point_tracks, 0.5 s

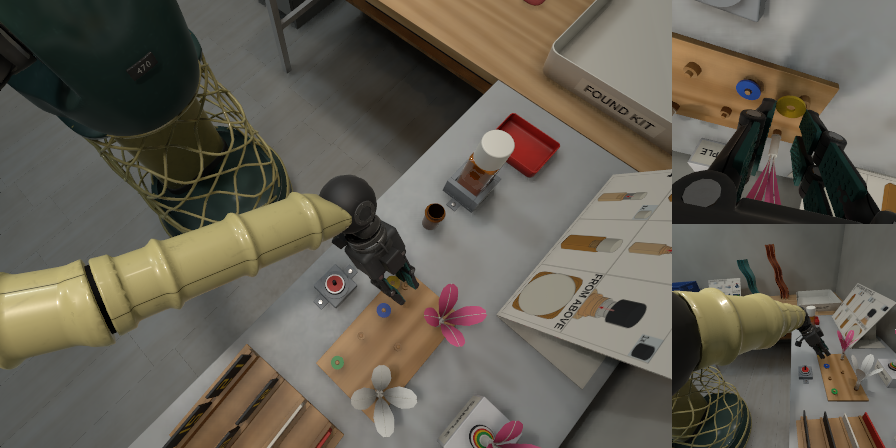R 117 113 710, 43 62 66, 68 -70 20, 27. Camera 784, -5 -34 -94
0: (373.7, 246.5, 0.631)
1: (388.9, 292.8, 0.705)
2: (405.4, 274.2, 0.715)

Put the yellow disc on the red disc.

0: (315.2, 243.5, 0.621)
1: (337.4, 289.9, 0.696)
2: (353.5, 272.6, 0.705)
